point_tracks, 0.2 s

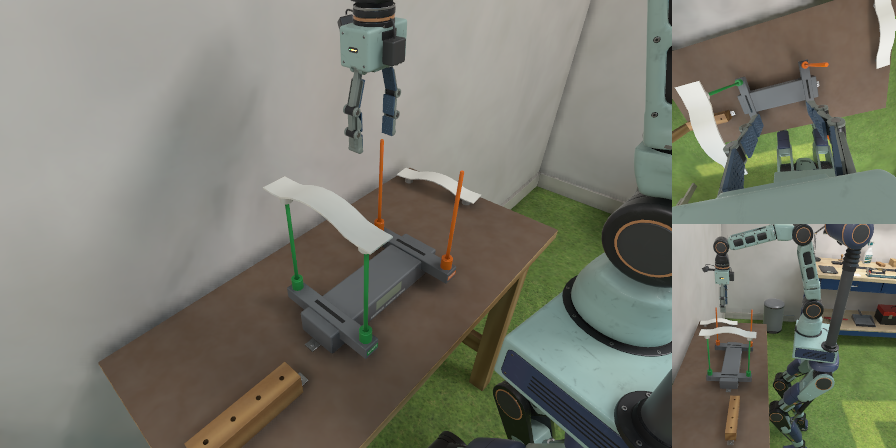R 66 -163 749, 4 79 61, 70 -46 55, 78. Base. Camera 704, -4 -79 -62
0: (372.6, 62.9, 0.676)
1: (353.4, 141.6, 0.722)
2: (389.1, 122.6, 0.776)
base: (0.000, 0.000, 0.000)

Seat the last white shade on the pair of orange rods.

0: (387.3, 54.2, 0.712)
1: (368.4, 129.7, 0.758)
2: (401.1, 112.3, 0.813)
